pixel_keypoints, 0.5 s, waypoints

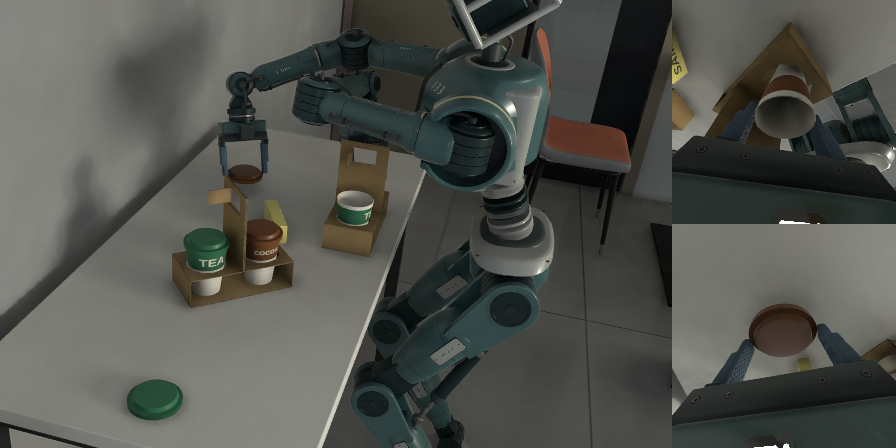R -225 -134 1971, 4 98 20, 93 -11 35, 89. L 73 -115 1865, 4 99 15, 92 -10 39, 70. Base. Camera 900, 9 -87 -48

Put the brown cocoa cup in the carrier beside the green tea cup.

R406345500389421501429415499 L525362502544435503512441505 B500500500
